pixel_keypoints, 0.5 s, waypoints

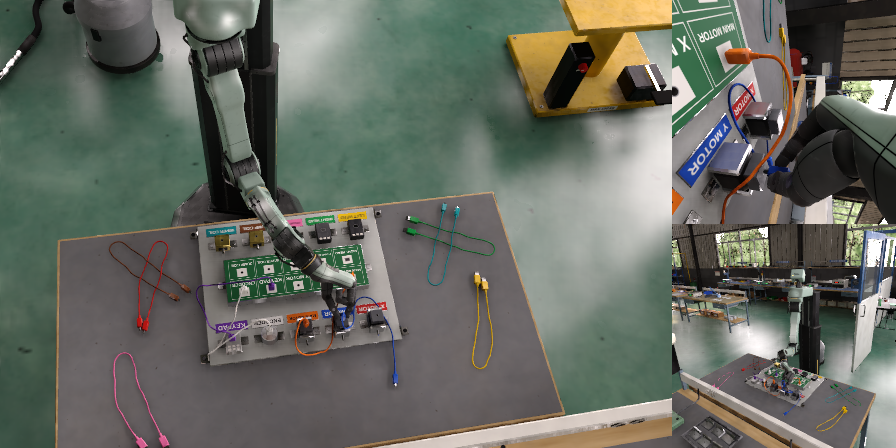R 19 252 1987, 12 96 24, 99 -14 7, 1, tips 21 41 149, 22 68 150, 9 54 76, -14 52 67. Base. Camera 2754, 8 -48 -87

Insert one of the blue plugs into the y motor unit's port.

R501572501503633502507632501t503518494i503481493m500500500r500500500 B500500500
